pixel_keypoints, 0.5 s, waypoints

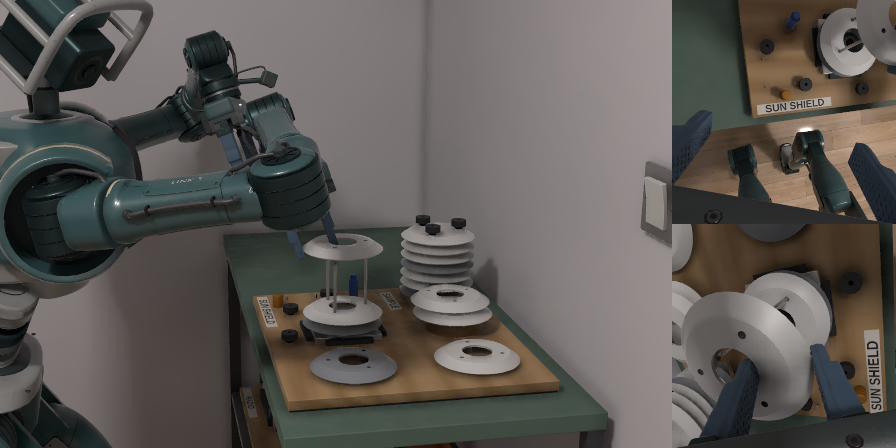R -31 30 1552, 32 90 30, -93 36 -9, 42. L -146 -90 1702, 34 94 3, -14 8 -99, 110. Base. Camera 582, 0 -97 -25

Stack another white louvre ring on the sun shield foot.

R453433502494531502465548503 L388317500 B500500500
